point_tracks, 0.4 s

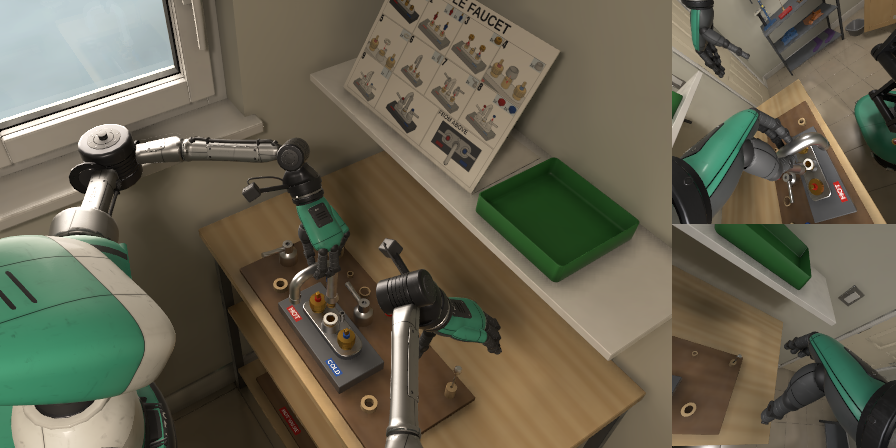R 185 193 1073, -2 69 73, 95 -21 23, 96, tips 15 -12 123, 21 106 124, 4 106 125, -13 107 122, -28 104 102. L -36 80 1258, -6 70 71, -60 -60 53, 15, tips 15 -31 124, 24 -61 125, 6 -61 125, -10 -42 56, -22 -41 51. Base. Camera 1237, 2 -69 -73
0: (461.7, 297.5, 0.986)
1: (416.8, 351.7, 1.060)
2: (482.4, 333.5, 1.087)
3: (0.015, -0.012, 0.123)
4: (0.021, 0.106, 0.124)
5: (0.004, 0.106, 0.125)
6: (-0.013, 0.107, 0.122)
7: (-0.028, 0.104, 0.102)
10: (318.5, 221.2, 1.172)
11: (310.4, 259.8, 1.267)
12: (321.1, 271.4, 1.248)
13: (0.015, -0.031, 0.124)
14: (0.024, -0.061, 0.125)
15: (0.006, -0.061, 0.125)
16: (-0.010, -0.042, 0.056)
17: (-0.022, -0.041, 0.051)
base: (0.000, 0.000, 0.000)

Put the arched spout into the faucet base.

0: (461.6, 297.5, 0.986)
1: (416.7, 351.7, 1.060)
2: (482.3, 333.4, 1.086)
10: (316.5, 231.6, 1.172)
11: (310.9, 272.0, 1.263)
12: (316.6, 279.2, 1.252)
13: (0.019, -0.065, 0.109)
14: (0.021, -0.043, 0.118)
15: (0.005, -0.044, 0.117)
16: (-0.011, -0.043, 0.056)
17: (-0.021, -0.041, 0.051)
